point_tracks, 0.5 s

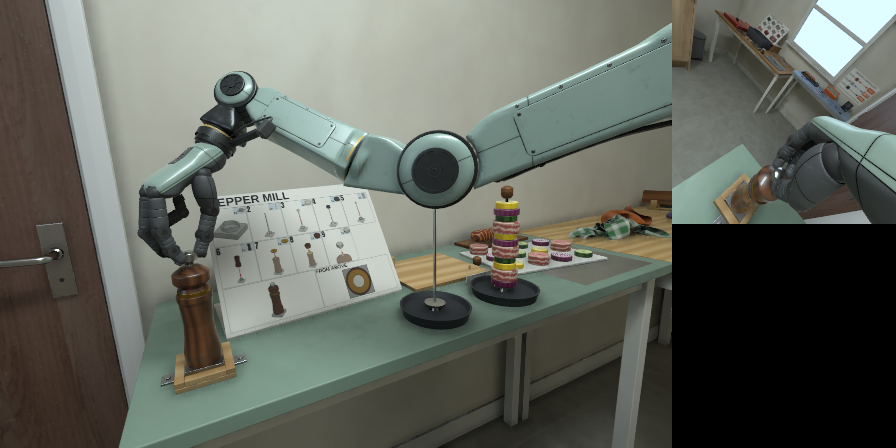R -228 39 501, 6 98 19, -76 17 -62, 13, tips 19 39 148, 32 72 150, 7 71 149, -13 51 67. Base. Camera 325, -6 -98 -19
0: (175.1, 169.6, 0.478)
1: (197.9, 246.2, 0.512)
2: (175.5, 250.8, 0.491)
3: (0.019, 0.039, 0.148)
4: (0.032, 0.072, 0.150)
5: (0.007, 0.071, 0.149)
6: (-0.013, 0.051, 0.067)
base: (0.000, 0.000, 0.000)

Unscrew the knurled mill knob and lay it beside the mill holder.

0: (175.9, 175.9, 0.481)
1: (193.8, 252.6, 0.511)
2: (181.3, 256.0, 0.495)
3: (0.025, 0.073, 0.135)
4: (0.028, 0.052, 0.143)
5: (0.007, 0.057, 0.142)
6: (-0.013, 0.051, 0.068)
